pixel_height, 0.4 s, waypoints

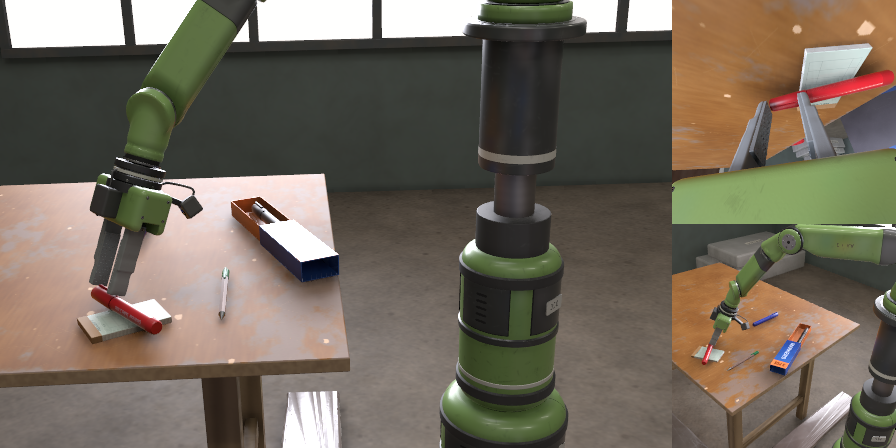R -300 431 954, -30 91 -28, 69 0 -72, 35. Camera 457, -1 34 94, 100 2 0

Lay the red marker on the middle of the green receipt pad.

R107286028501500499512
